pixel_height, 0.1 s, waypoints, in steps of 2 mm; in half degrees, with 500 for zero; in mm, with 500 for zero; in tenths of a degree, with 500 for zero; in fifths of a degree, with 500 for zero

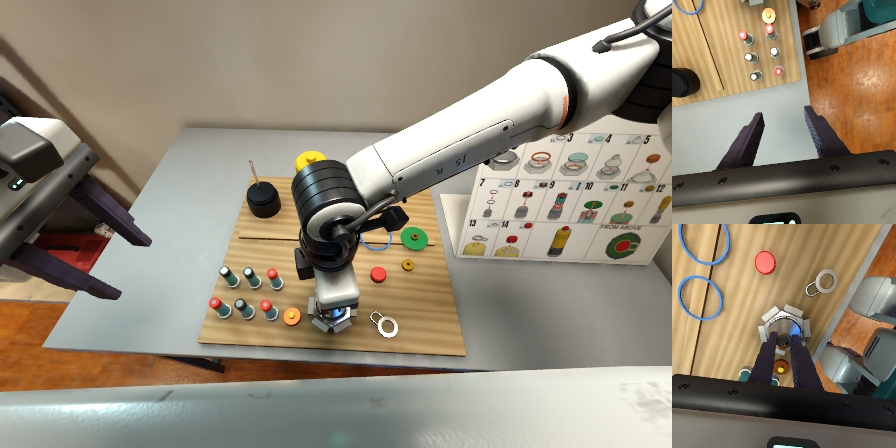R -8 447 159, 0 100 0, 19 0 -98, 21. L -273 299 148, 0 100 0, -10 0 -99, 63. Base. Head -2 55. Camera 1323, 0 82 57, 100 0 0

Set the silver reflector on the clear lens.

R332295437500500501491 L122262512500500501500 B500500500 E501500
